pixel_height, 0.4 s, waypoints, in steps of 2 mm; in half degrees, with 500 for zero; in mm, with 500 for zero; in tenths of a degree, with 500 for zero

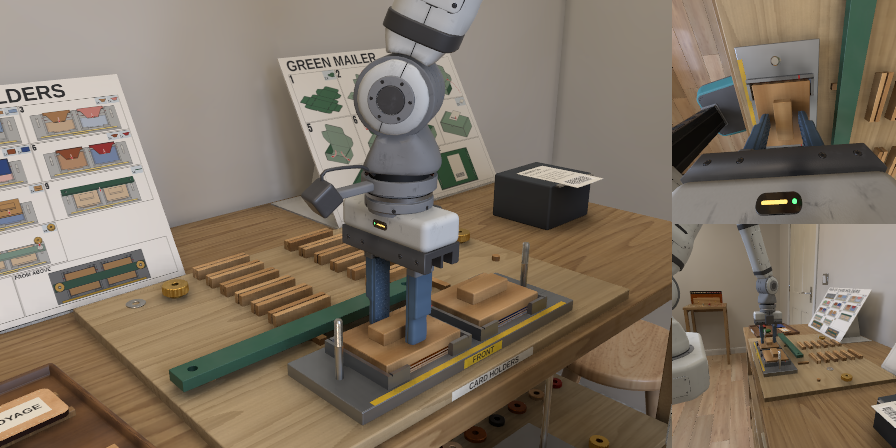R 54 311 597, 0 100 0, -64 0 77, 40. Base. Camera 1191, -1 33 94, 100 2 0

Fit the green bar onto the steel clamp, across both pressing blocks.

R396309446
